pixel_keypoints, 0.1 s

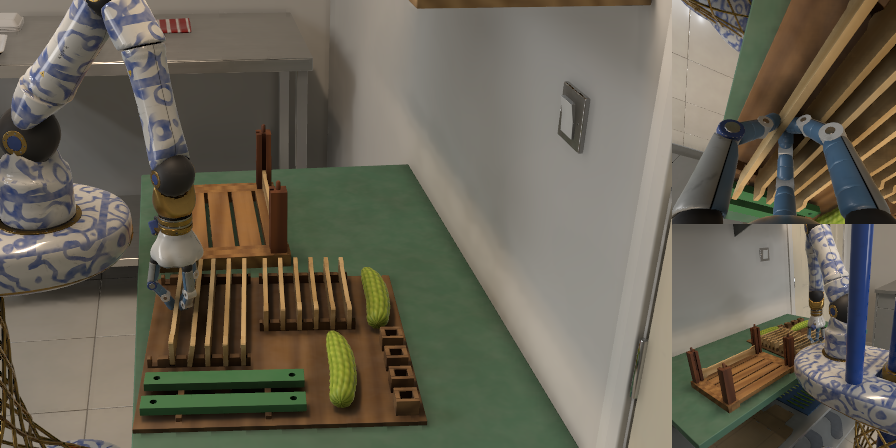R -284 142 1781, -2 90 44, 100 -1 8, 2, tips 0 -12 146, 5 6 143, -5 6 143. Base. Camera 956, 2 -90 -43

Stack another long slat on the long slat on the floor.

R341510495334599495354599496t500523486i477484481m521484481 B500500500
